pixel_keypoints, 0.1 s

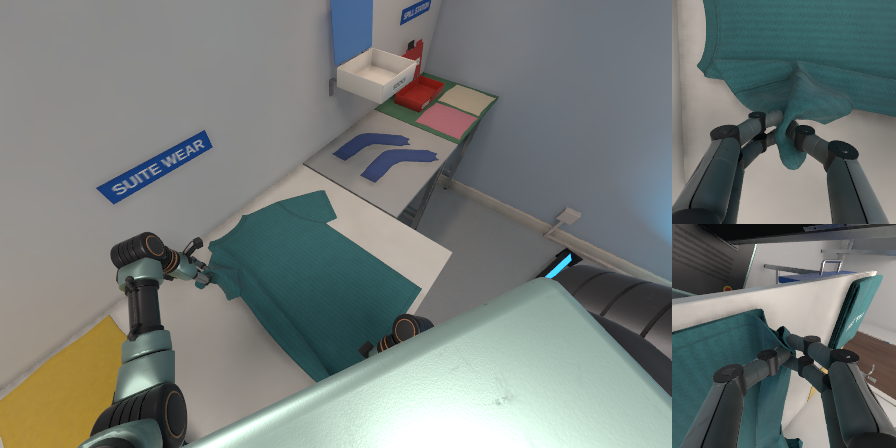R 23 396 625, -61 71 34, -39 11 -91, 0, tips 0 -2 141, 12 10 146, -12 4 144. L -382 148 755, 14 38 92, 78 53 -33, 0, tips 0 8 144, 12 -9 145, -12 -8 145. Base. Head -22 54. Camera 1605, 0 -59 -81

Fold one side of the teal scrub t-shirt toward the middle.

R541702502t500506497i500490496m500495498 L340563500370581499366574499t500488494i500509496m500508497 B500500500
